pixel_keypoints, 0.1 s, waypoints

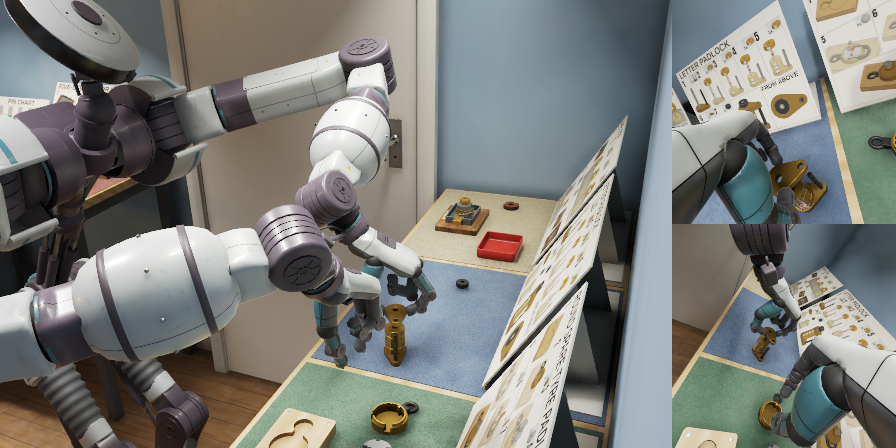R 23 187 995, 7 91 41, 67 -34 66, 11, tips 21 36 153, 23 80 155, 8 55 93. L 110 165 1211, 6 92 38, -100 4 6, 20, tips 25 -29 134, 25 -85 135, 9 -55 79. Camera 726, -5 -91 -40

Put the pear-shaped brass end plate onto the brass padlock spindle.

R510578501506692499522676502t500500500i500500500m500500499 L556547500551636499565635500t502482494i503516493m500500500
